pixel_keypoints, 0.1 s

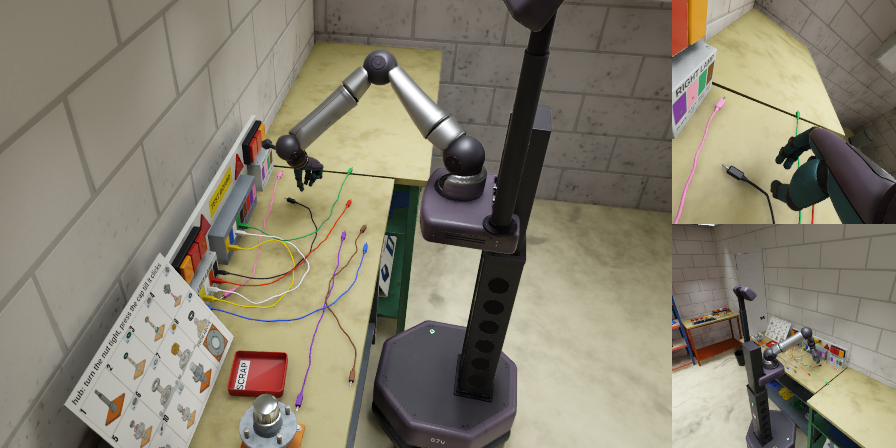R -101 -129 1977, -4 77 64, 52 -53 67, 22, tips 15 28 125, 23 65 126, 6 66 125, -10 40 66, -21 39 59. Base. Camera 2070, 0 -78 -62

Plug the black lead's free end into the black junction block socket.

R463400508456450508465438511t500500500i500500500m500500500r500500500l500500500 B500500500
